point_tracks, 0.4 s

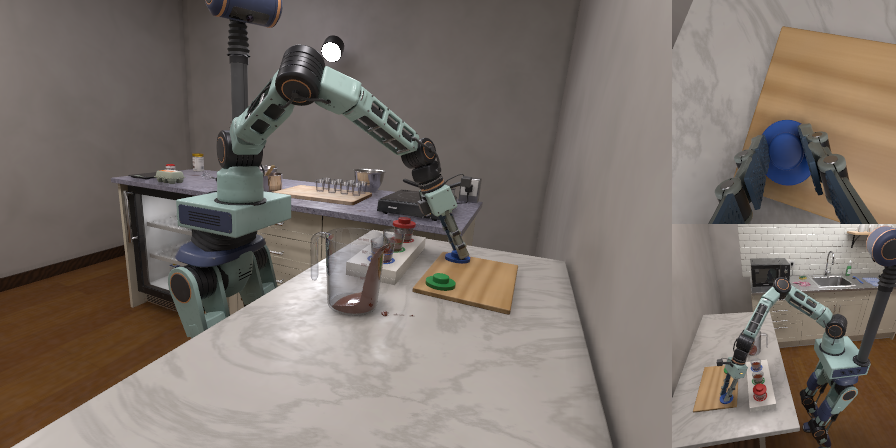R 332 64 1018, 44 86 24, 3 26 -97, 33. Base. Camera 351, 4 -97 -25
0: (441.3, 208.0, 0.989)
1: (454.7, 243.8, 1.043)
2: (461.4, 250.0, 0.992)
base: (0.000, 0.000, 0.000)

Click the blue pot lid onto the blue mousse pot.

0: (431.2, 190.0, 0.966)
1: (445.9, 227.9, 1.019)
2: (451.8, 233.1, 0.969)
